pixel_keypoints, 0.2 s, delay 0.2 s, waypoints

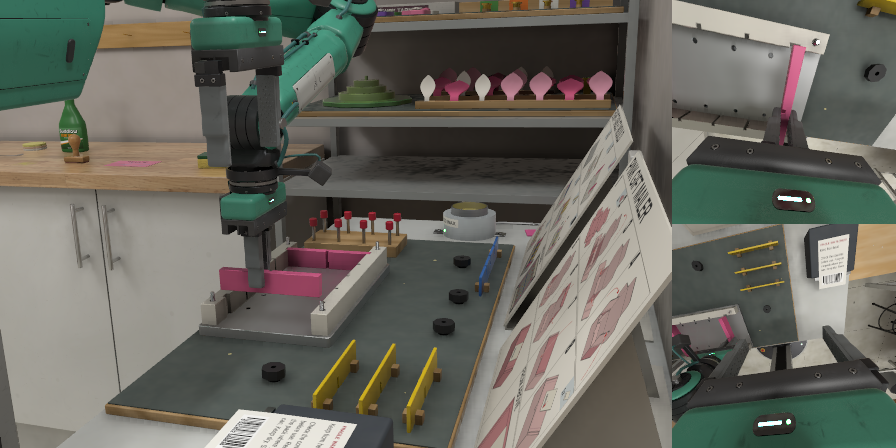R -89 -80 742, 4 97 25, -31 25 -92, 110. L -104 71 1015, 4 97 26, -31 26 -92, 11. Base. Camera 1231, -4 -97 -25

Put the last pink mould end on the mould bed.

R402194501 L418449502421581506427574496 B500499500
